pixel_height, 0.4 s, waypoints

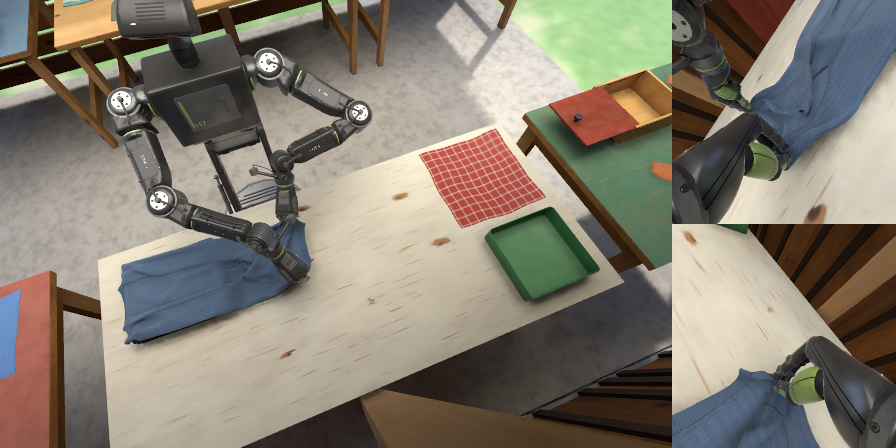R -155 1059 333, 4 100 6, 76 0 -65, 0, tips 15 37 125, 24 49 125, 6 50 125, -10 43 56, -22 42 51. L -215 1061 534, 8 100 0, 7 -1 100, 0, tips 14 -45 122, 16 -59 125, 1 -53 123, -10 -43 56, -22 -41 51. Base. Camera 1138, -4 90 43, 100 4 0

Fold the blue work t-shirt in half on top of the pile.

R293272109507501494500t506539478i494482491m498483489r500500500l501499501 L278215105500500491500t506471484i503521491m504513493r500500500l500500500 B500500500
